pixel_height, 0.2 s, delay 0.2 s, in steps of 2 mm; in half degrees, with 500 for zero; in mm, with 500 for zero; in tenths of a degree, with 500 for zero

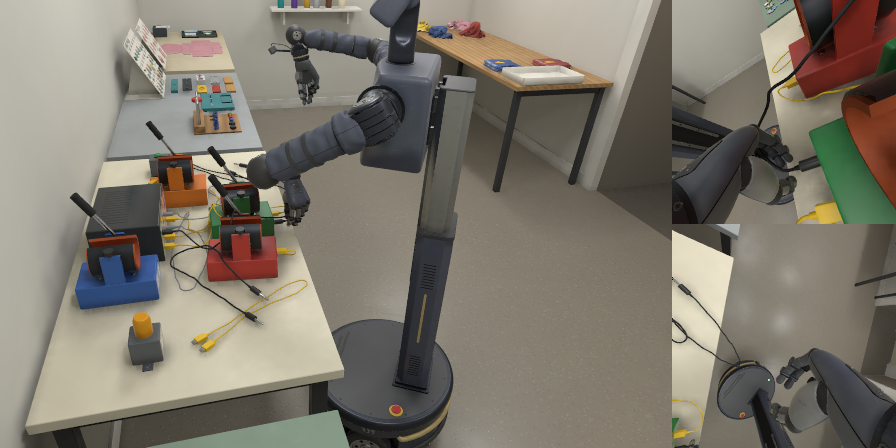R -97 579 1837, 7 74 -67, 33 62 71, 28, tips 15 25 124, 24 68 126, 6 68 125, -10 40 66, -22 39 60. L -125 870 1452, -15 98 15, -46 -20 87, 18, tips 15 -30 125, 24 -63 126, 7 -64 125, -10 -40 65, -21 -39 59. Base. Camera 1711, 2 52 85, 100 -4 0

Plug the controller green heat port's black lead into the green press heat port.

R303098566t500499500i500499500m500500500r500500500l500500500 L289218420500496499485t500492500i500509500m500509500r500500500l500500500 B500500500
